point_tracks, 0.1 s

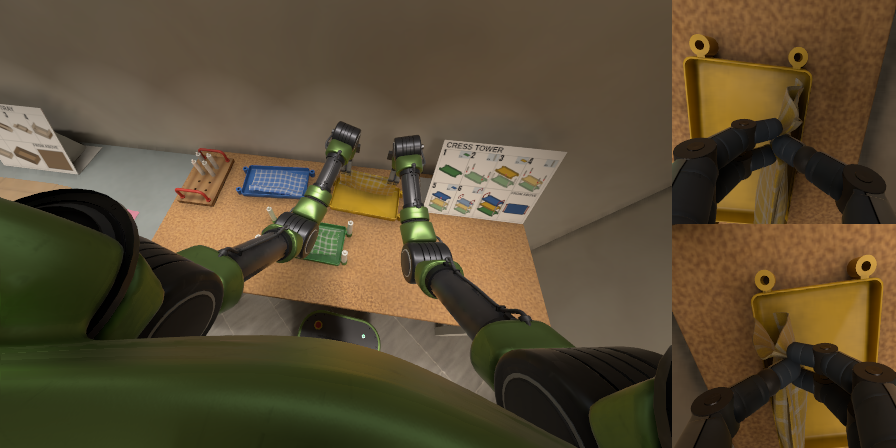R 231 -184 905, 0 46 89, -26 86 -45, 0, tips 0 4 141, 12 11 144, -12 11 146. L 47 -228 923, 0 46 89, 20 -87 45, 0, tips 0 0 140, 12 -10 144, -12 -12 143. Base. Camera 845, 0 -46 -89
0: (399.9, 155.8, 0.799)
1: (392.5, 175.5, 0.910)
2: (391.8, 179.3, 0.901)
3: (0.000, 0.004, 0.141)
4: (0.012, 0.011, 0.144)
5: (-0.012, 0.011, 0.146)
10: (347.7, 145.3, 0.816)
11: (346.8, 165.9, 0.927)
12: (345.9, 169.6, 0.918)
13: (0.000, 0.000, 0.140)
14: (0.012, -0.010, 0.144)
15: (-0.012, -0.012, 0.143)
base: (0.000, 0.000, 0.000)

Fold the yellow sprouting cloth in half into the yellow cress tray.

0: (399.4, 157.3, 0.802)
1: (392.4, 176.6, 0.913)
2: (391.7, 180.4, 0.905)
3: (0.000, 0.024, 0.125)
4: (0.012, -0.007, 0.136)
5: (-0.012, -0.013, 0.133)
10: (347.5, 146.9, 0.820)
11: (346.5, 167.1, 0.931)
12: (345.7, 170.8, 0.922)
13: (0.000, -0.018, 0.127)
14: (0.012, 0.008, 0.135)
15: (-0.012, 0.005, 0.136)
